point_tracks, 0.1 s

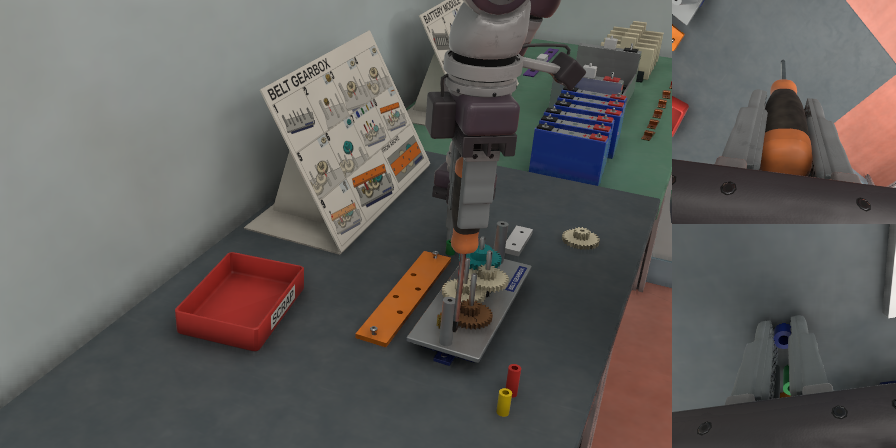R 212 20 1405, -3 88 47, 89 23 -38, 14. L 130 -17 800, -1 88 47, 10 47 -88, 30. Base. Camera 1541, 2 -88 -47
0: (465.2, 171.5, 1.348)
1: (448.7, 232.3, 1.412)
2: (467.4, 237.0, 1.399)
10: (479.3, 88.4, 0.743)
11: (473.6, 217.2, 0.778)
12: (461.5, 194.1, 0.822)
base: (0.000, 0.000, 0.000)

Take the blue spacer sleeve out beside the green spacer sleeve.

0: (465.4, 172.0, 1.349)
1: (441.2, 230.9, 1.417)
2: (475.4, 239.5, 1.394)
10: (478.9, 88.2, 0.743)
11: (472.1, 214.8, 0.782)
12: (462.2, 195.9, 0.818)
